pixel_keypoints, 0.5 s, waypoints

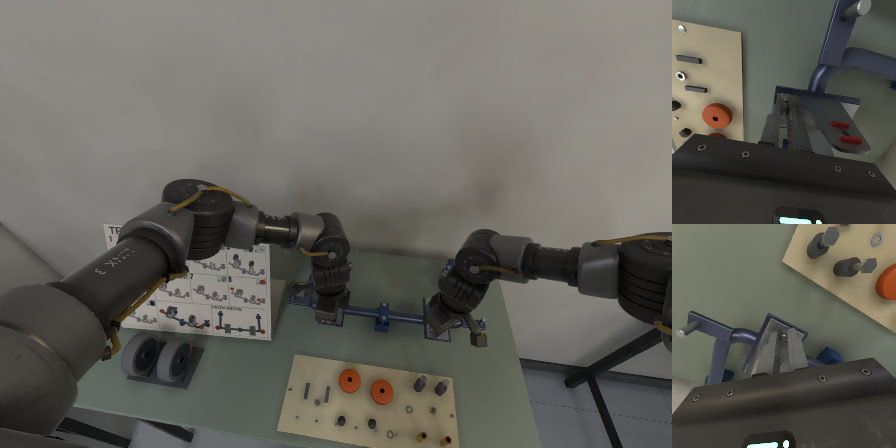R 255 262 758, 0 68 73, -84 39 -37, 12. L -12 235 786, 1 69 73, 22 -71 67, 12. Base. Camera 816, 0 -69 -73

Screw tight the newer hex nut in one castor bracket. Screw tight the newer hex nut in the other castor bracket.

R615622499605661485598654512 L493599498498634487490636512 B500500500
